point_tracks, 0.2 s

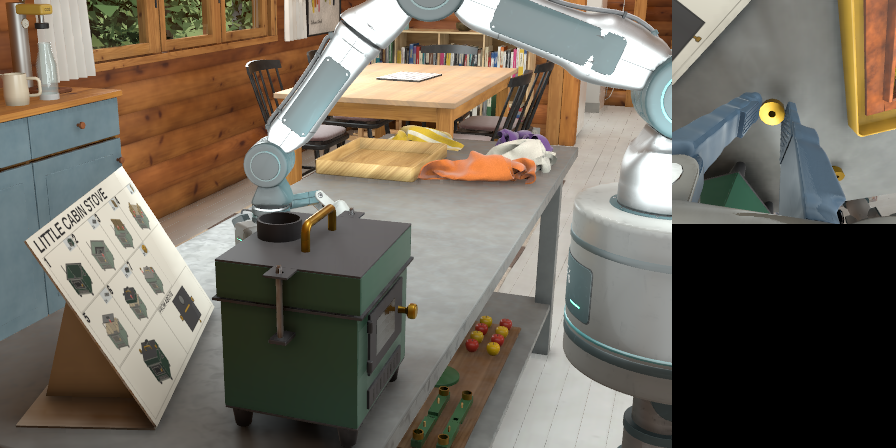R -108 135 1451, 0 96 29, 83 -16 54, 29. Base. Camera 590, 0 -96 -29
0: (270.6, 234.9, 1.416)
1: (259.7, 304.3, 1.438)
2: (284.3, 298.3, 1.464)
base: (0.000, 0.000, 0.000)

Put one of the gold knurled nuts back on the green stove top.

0: (270.2, 221.7, 1.410)
1: (266.6, 289.8, 1.440)
2: (276.8, 287.4, 1.450)
